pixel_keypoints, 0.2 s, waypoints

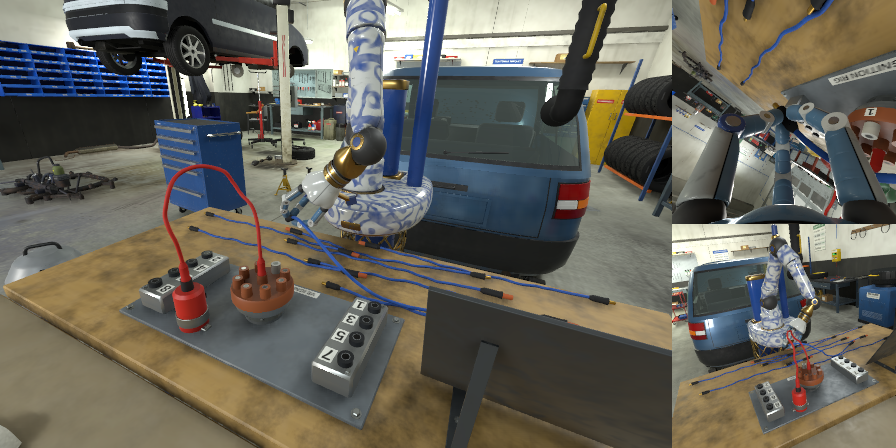R -104 -20 725, -66 52 54, -21 56 -80, 9, tips 0 -10 144, 13 4 145, -13 5 145. Base. Camera 432, 3 -92 -39

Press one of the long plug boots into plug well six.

R498431471467476472463481481t500502499i479497489m520495489 B500500500
